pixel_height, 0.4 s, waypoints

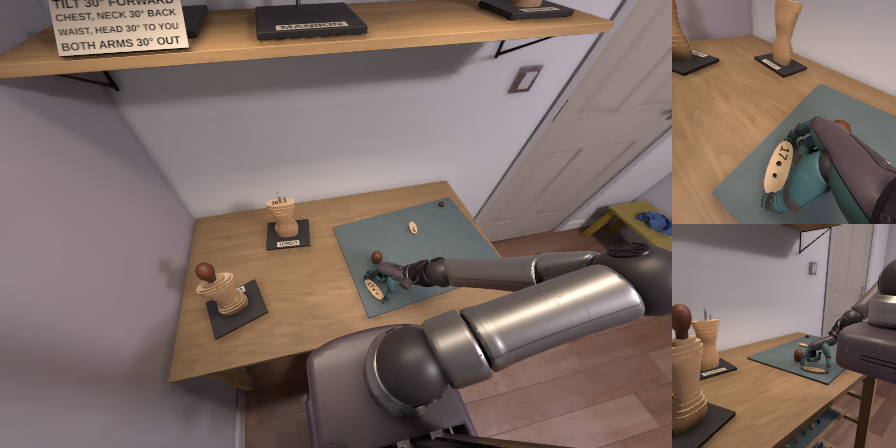R 129 781 344, -37 89 -26, -57 0 82, 53, tips 16 1 125, 15 93 126, 6 44 68, -10 40 61, -21 40 55. Base. Camera 805, 0 78 62, 100 0 0

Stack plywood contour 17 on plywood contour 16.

R375284052500500501485t499518500i501483500m500500496r500501496l500500498 B500500500
